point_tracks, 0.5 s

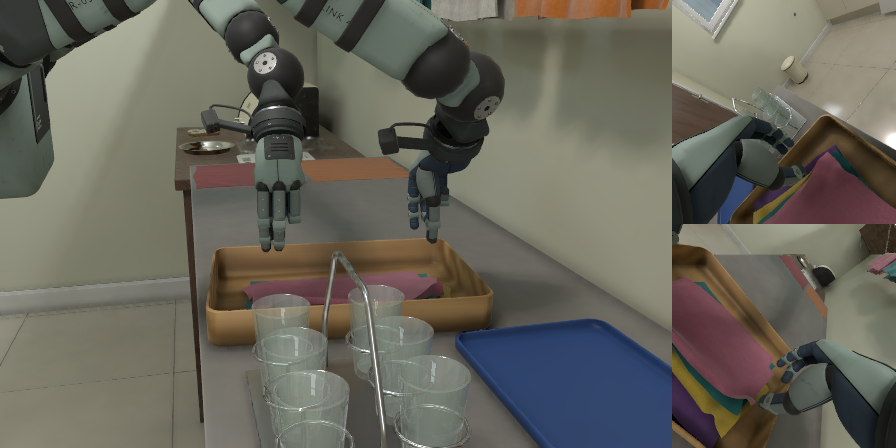R 111 2 787, 1 96 29, -14 -28 95, 34, tips 12 13 106, 19 68 107, 4 50 98, -8 34 55. L -75 14 744, -1 96 28, -14 -28 95, 26, tips 13 -20 104, 20 -59 105, 5 -59 105, -8 -34 56. Base. Camera 342, 0 -96 -29
0: (427.8, 127.9, 0.753)
1: (430.6, 231.3, 0.762)
2: (418.8, 218.9, 0.813)
3: (0.012, 0.013, 0.106)
4: (0.019, 0.068, 0.107)
5: (0.004, 0.050, 0.098)
6: (-0.008, 0.034, 0.055)
10: (268.5, 132.6, 0.710)
11: (269.9, 229.5, 0.766)
12: (271.5, 241.2, 0.722)
13: (0.013, -0.020, 0.104)
14: (0.020, -0.059, 0.105)
15: (0.005, -0.059, 0.105)
16: (-0.008, -0.034, 0.056)
base: (0.000, 0.000, 0.000)

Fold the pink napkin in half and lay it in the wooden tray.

0: (427.8, 127.8, 0.753)
1: (433.7, 234.6, 0.749)
2: (416.1, 216.0, 0.825)
3: (0.013, -0.011, 0.103)
4: (0.013, 0.089, 0.104)
5: (0.005, 0.038, 0.063)
10: (268.4, 132.7, 0.710)
11: (269.8, 229.5, 0.766)
12: (271.3, 241.3, 0.722)
15: (0.006, -0.059, 0.105)
16: (-0.008, -0.034, 0.055)
